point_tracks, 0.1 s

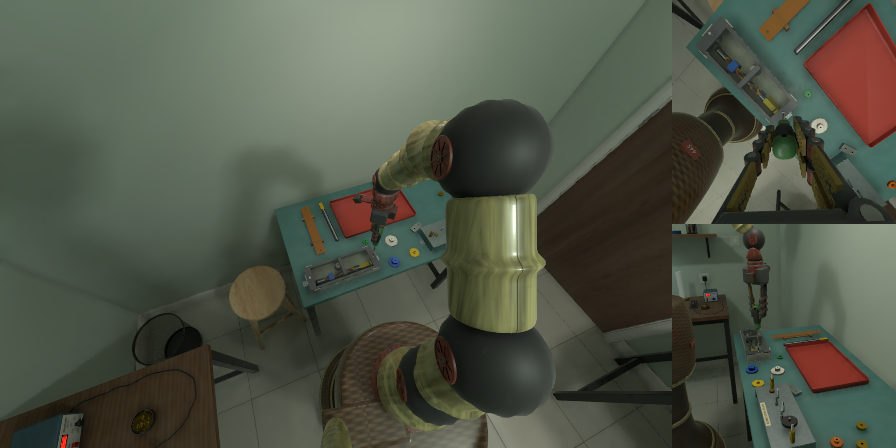R 144 34 916, 1 56 83, 32 -79 52, 31. Base. Camera 1745, 0 -55 -83
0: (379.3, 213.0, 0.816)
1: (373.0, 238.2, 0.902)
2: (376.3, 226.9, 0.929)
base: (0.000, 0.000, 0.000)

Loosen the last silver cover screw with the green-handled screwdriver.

0: (379.0, 214.8, 0.815)
1: (374.8, 236.2, 0.910)
2: (374.1, 231.4, 0.921)
